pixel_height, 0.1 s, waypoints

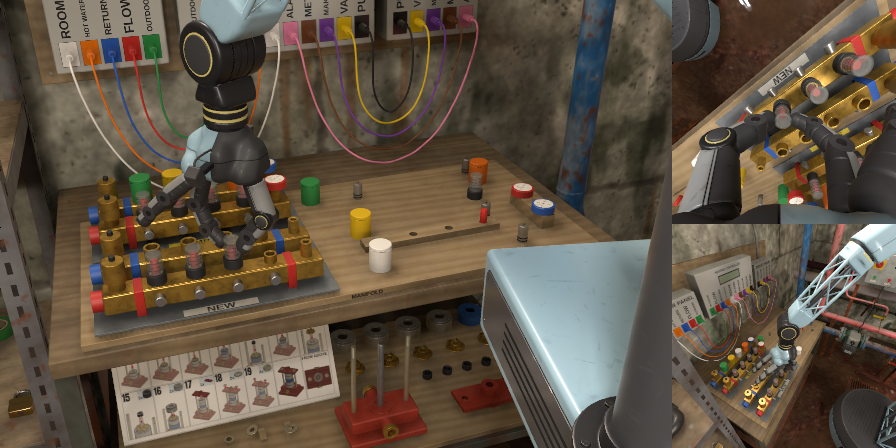R -163 516 912, -6 100 2, -92 -6 38, 15, tips 0 -22 175, 30 126 155, 0 17 177, -30 126 155. Camera 630, -1 48 88, 100 2 0

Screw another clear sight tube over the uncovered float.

R229236113500573500485t500520492i500500500m500467484r500500500
